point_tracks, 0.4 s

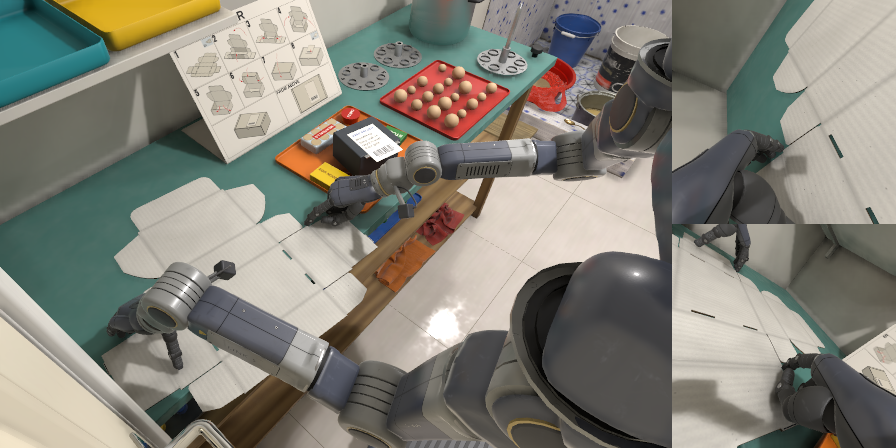R -1 -2 962, -30 61 73, -95 -20 -22, 0, tips 33 78 94, 28 109 122, 5 40 64, -10 37 59, -22 37 54. L -308 204 746, -11 80 59, 79 43 -44, 96, tips 15 12 123, 22 -106 124, 4 -107 125, -13 -107 122, -28 -104 102. Base. Camera 1544, 2 -65 -76
0: (352.1, 185.3, 0.874)
1: (338.6, 223.0, 0.964)
2: (330.0, 221.2, 0.960)
3: (0.033, 0.078, 0.094)
4: (0.028, 0.109, 0.122)
5: (0.005, 0.040, 0.064)
6: (-0.010, 0.037, 0.059)
7: (-0.022, 0.037, 0.054)
10: (145.3, 292.1, 0.675)
11: (176.3, 361.2, 0.720)
12: (135.4, 323.6, 0.771)
13: (0.015, 0.012, 0.123)
14: (0.022, -0.106, 0.124)
15: (0.004, -0.107, 0.125)
16: (-0.013, -0.107, 0.122)
17: (-0.028, -0.104, 0.102)
base: (0.000, 0.000, 0.000)

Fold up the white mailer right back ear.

0: (359.2, 188.9, 0.870)
1: (345.8, 226.6, 0.960)
2: (337.2, 224.9, 0.956)
3: (0.033, 0.078, 0.095)
4: (0.029, 0.108, 0.122)
6: (-0.010, 0.038, 0.059)
7: (-0.022, 0.037, 0.055)
10: (151.1, 294.1, 0.674)
11: (182.2, 363.3, 0.718)
12: (141.1, 325.7, 0.770)
14: (0.022, -0.105, 0.125)
